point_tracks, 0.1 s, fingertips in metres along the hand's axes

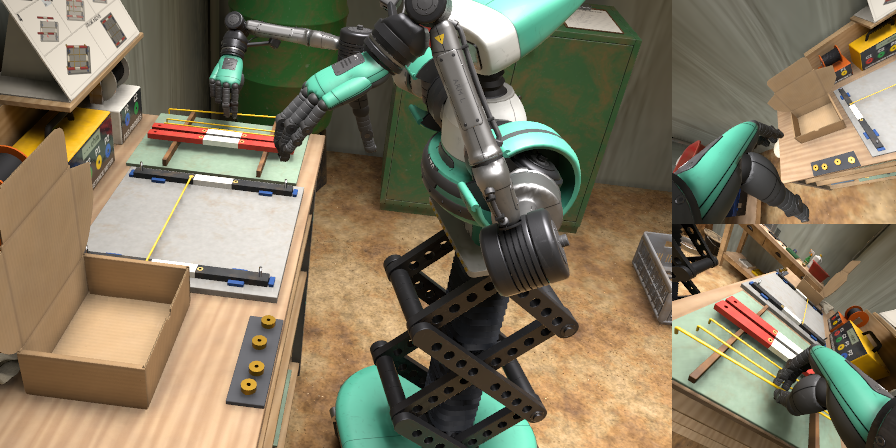R -266 -287 1817, -11 88 45, -7 45 -89, 1, tips 15 39 124, 24 54 126, 6 56 125, -10 40 62, -22 40 56. L -12 -105 945, -9 83 55, 98 -2 20, 96, tips 15 12 123, 21 -106 124, 4 -106 125, -13 -107 122, -28 -104 102. Base. Camera 1701, 9 -83 -55
0: (232.7, 64.6, 1.762)
1: (231.7, 109.6, 1.827)
2: (230.0, 112.1, 1.808)
3 thumb: (0.015, 0.039, 0.124)
4 index: (0.024, 0.054, 0.126)
5 middle: (0.006, 0.056, 0.125)
6 ring: (-0.010, 0.040, 0.062)
7 little: (-0.022, 0.040, 0.056)
10: (334.3, 57.3, 0.879)
11: (368.4, 143.7, 0.956)
12: (282.8, 143.8, 0.934)
13 thumb: (0.015, 0.012, 0.123)
14 index: (0.021, -0.106, 0.124)
15 middle: (0.004, -0.106, 0.125)
16 ring: (-0.013, -0.107, 0.122)
17 little: (-0.028, -0.104, 0.102)
base: (0.000, 0.000, 0.000)

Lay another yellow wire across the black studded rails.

0: (232.7, 64.8, 1.762)
1: (231.7, 109.8, 1.826)
2: (230.1, 112.2, 1.808)
3 thumb: (0.016, 0.043, 0.123)
4 index: (0.023, 0.053, 0.125)
5 middle: (0.006, 0.054, 0.124)
6 ring: (-0.010, 0.041, 0.062)
7 little: (-0.021, 0.040, 0.056)
10: (334.3, 57.5, 0.879)
11: (368.4, 143.8, 0.956)
12: (282.7, 143.9, 0.933)
